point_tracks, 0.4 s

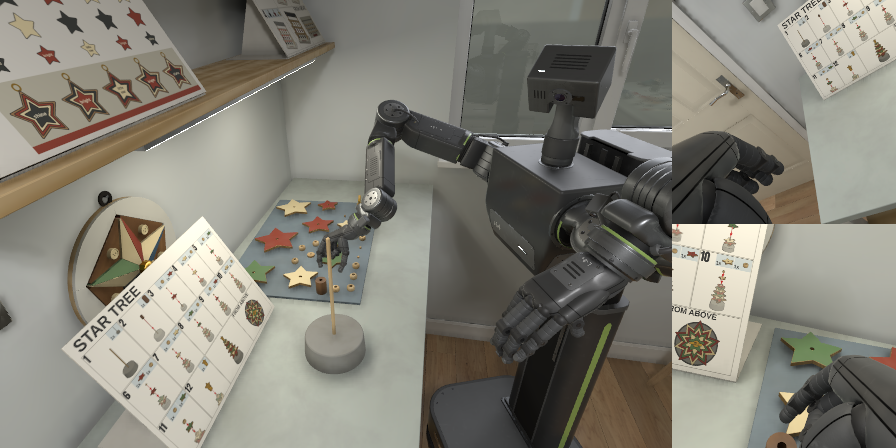R -14 108 1029, -17 98 4, -90 -17 39, 28, tips 12 11 104, 12 67 105, 5 37 62, -8 34 56, -18 33 50. L 240 132 472, 5 87 50, 99 -11 11, 81, tips 13 10 103, 18 -89 104, 3 -90 105, -11 -90 102, -24 -88 86. Base. Camera 704, -5 -87 -49
0: (337.5, 219.1, 1.024)
1: (338.1, 266.9, 1.020)
2: (321.3, 262.9, 1.038)
3: (0.012, 0.011, 0.104)
4: (0.012, 0.067, 0.105)
5: (0.005, 0.037, 0.062)
6: (-0.008, 0.034, 0.056)
7: (-0.018, 0.033, 0.050)
10: (561.2, 250.3, 0.412)
11: (576.7, 328.7, 0.477)
12: (497.4, 341.0, 0.466)
13: (0.013, 0.010, 0.103)
14: (0.018, -0.089, 0.104)
15: (0.003, -0.090, 0.105)
16: (-0.011, -0.090, 0.102)
17: (-0.024, -0.088, 0.086)
base: (0.000, 0.000, 0.000)

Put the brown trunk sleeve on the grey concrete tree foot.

0: (337.4, 221.6, 1.034)
1: (337.8, 269.0, 1.029)
2: (321.3, 265.0, 1.048)
4: (0.012, 0.068, 0.105)
6: (-0.008, 0.033, 0.055)
